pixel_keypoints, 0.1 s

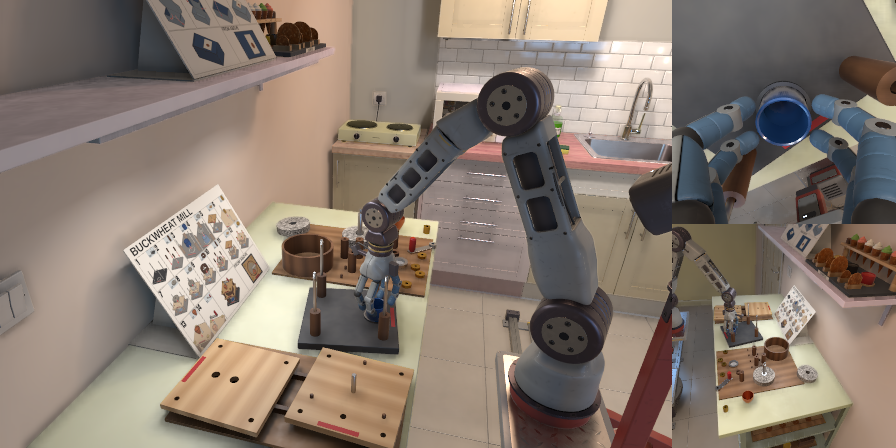R 104 200 1173, -1 90 44, 70 -30 64, 50, tips 18 -33 146, 18 33 147, -18 33 146, -18 -33 146. Base. Camera 746, 1 -90 -43

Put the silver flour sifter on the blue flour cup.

R543528481533598484548584480t500500500i500500500m500500500r500500500
